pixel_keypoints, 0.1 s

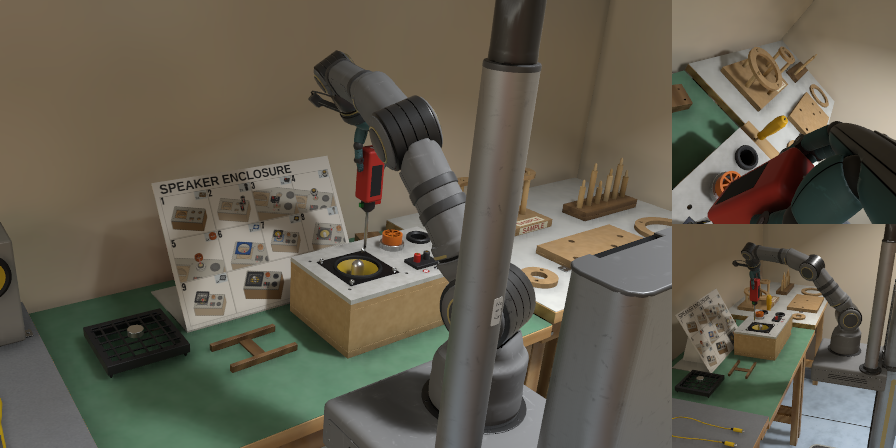R 71 -119 1371, -5 93 38, 83 -18 54, 36, tips 12 13 105, 20 61 106, 5 62 105. Base. Camera 729, 5 -92 -38

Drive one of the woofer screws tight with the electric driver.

R538323501526414503542410498t503526494i498487496m500487496 B500500500
